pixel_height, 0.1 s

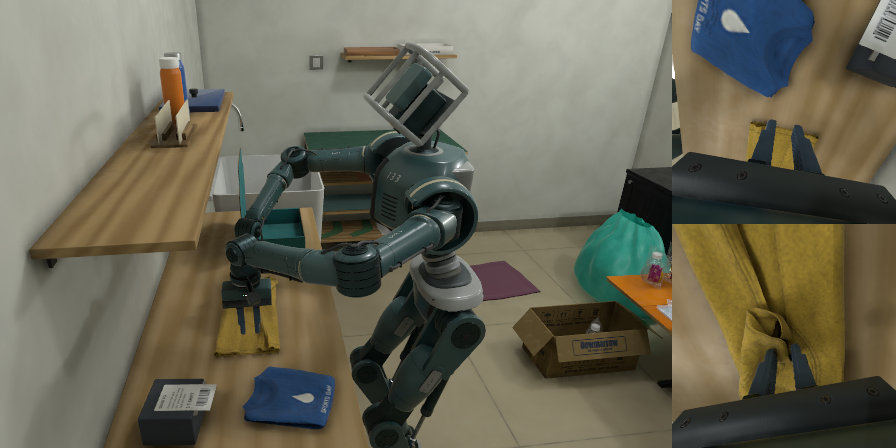R -252 838 1329, -1 100 -1, -99 -1 -13, 20. L -203 737 1011, 1 100 0, -99 1 -13, 22. Base. Camera 866, 0 42 91, 100 0 0

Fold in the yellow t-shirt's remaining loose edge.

R251291028500500500493 L249327129500500500500 B500500500
